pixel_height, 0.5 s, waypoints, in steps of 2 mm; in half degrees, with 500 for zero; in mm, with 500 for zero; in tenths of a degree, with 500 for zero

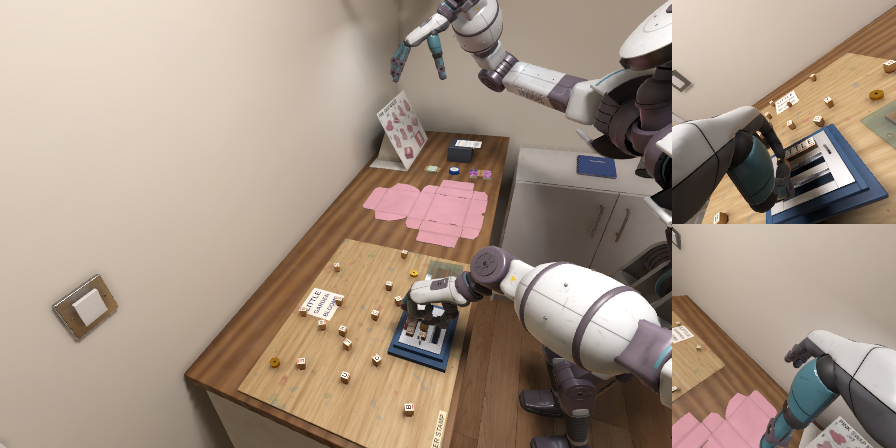R 239 269 1203, 0 100 0, -98 0 18, 119, tips 21 -14 152, 30 130 154, 6 130 155. L 158 713 600, -11 99 -1, 94 10 -33, 3, tips 24 -41 133, 27 -73 136, 9 -55 79. Base. Camera 1644, -5 56 83, 100 8 0

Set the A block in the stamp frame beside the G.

R418074688 L423326458500500500497t501492497i501507497m500500500 B500500500
